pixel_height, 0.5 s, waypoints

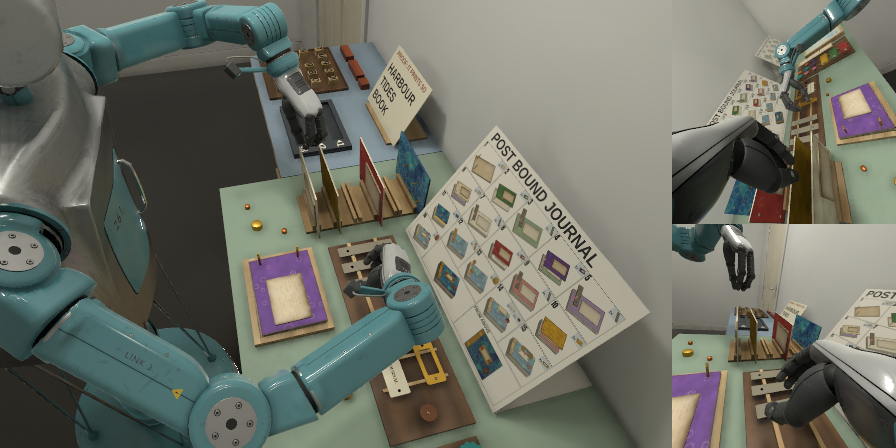R 62 697 503, -44 83 35, 40 -17 90, 32, tips 15 23 124, 21 70 126, 4 70 125. L -61 574 741, 0 100 0, -75 0 66, 6, tips 15 -36 125, 21 -57 125, 4 -57 125. Base. Camera 781, 0 74 67, 100 -1 0

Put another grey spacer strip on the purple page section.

R378271063477439442501t500500500i500500500 L303140208500500500501t500500500i500500500m500500500 B500500500
